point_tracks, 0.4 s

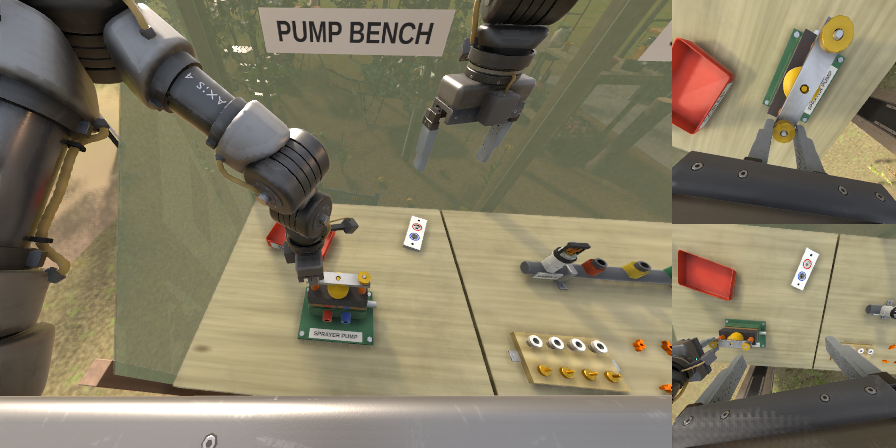R 200 -113 383, 0 64 76, 98 -17 14, 110. L -52 111 504, 0 64 77, 14 76 -64, 28. Base. Head 0 50. Camera 650, 0 -64 -77
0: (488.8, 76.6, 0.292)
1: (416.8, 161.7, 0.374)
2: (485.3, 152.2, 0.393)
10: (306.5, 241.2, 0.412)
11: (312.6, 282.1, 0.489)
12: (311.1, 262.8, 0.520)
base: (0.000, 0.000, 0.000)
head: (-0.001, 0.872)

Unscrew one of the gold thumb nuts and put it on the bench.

0: (488.3, 76.6, 0.292)
1: (416.5, 161.6, 0.374)
2: (485.0, 152.1, 0.393)
10: (306.1, 240.9, 0.412)
11: (314.3, 274.9, 0.499)
12: (308.6, 269.0, 0.508)
base: (0.000, 0.000, 0.001)
